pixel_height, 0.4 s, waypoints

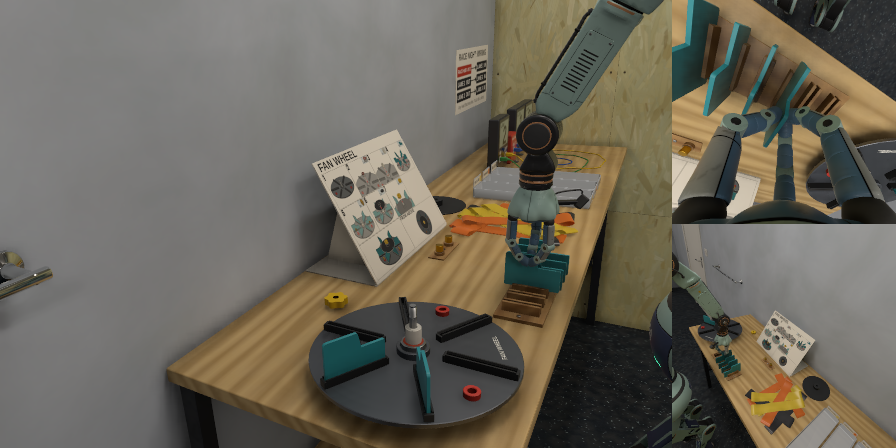R 357 442 968, -1 100 1, -52 0 -85, 0, tips 0 -11 146, 6 4 145, -5 4 146. Base. Camera 529, -2 34 94, 100 6 0

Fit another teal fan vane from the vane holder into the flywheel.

R525247113500500500526t500525484i473484477m527483475
